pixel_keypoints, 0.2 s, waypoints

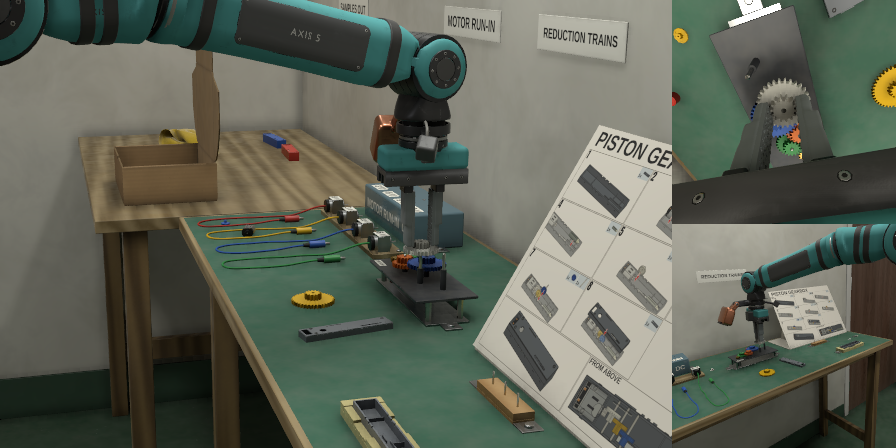R 113 16 1340, 0 97 25, -98 5 -19, 22. Base. Camera 439, 0 -97 -24

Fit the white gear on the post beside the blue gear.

R585389502594521501572523502 B501500501
